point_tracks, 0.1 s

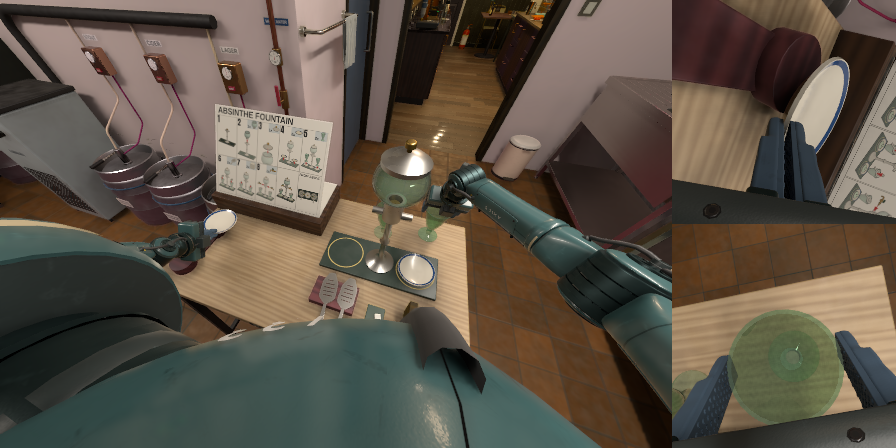R 325 -41 710, 13 27 95, 95 23 -20, 77. L -415 30 752, 8 -20 98, 7 -98 -20, 3. Base. Head 20 49. Camera 641, 0 -66 -75
0: (451.2, 195.0, 0.596)
1: (421.8, 206.7, 0.719)
2: (453.8, 213.2, 0.700)
10: (185.2, 242.0, 0.635)
11: (211.4, 228.7, 0.750)
12: (211.7, 235.4, 0.755)
base: (0.000, 0.000, 0.000)
head: (0.356, 0.850)

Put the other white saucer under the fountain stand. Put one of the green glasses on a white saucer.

0: (454.5, 195.2, 0.565)
1: (422.4, 208.0, 0.687)
2: (454.4, 213.0, 0.673)
10: (185.8, 242.6, 0.623)
11: (214.9, 229.7, 0.737)
12: (214.8, 235.6, 0.741)
